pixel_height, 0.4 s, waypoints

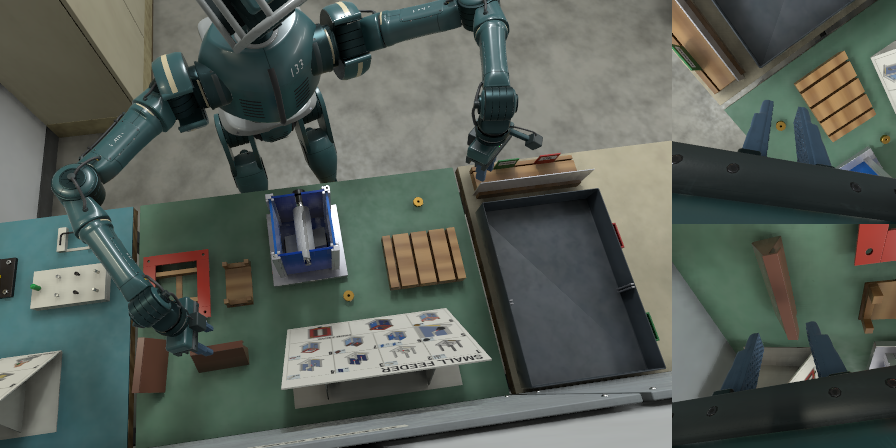R -299 1071 123, 30 94 -19, -15 24 96, 46. L 339 935 486, 16 97 -18, -63 -4 -77, 24. Base. Camera 1209, 0 93 36, 100 0 0

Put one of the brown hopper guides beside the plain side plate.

R219346071 L484170274 B500500500
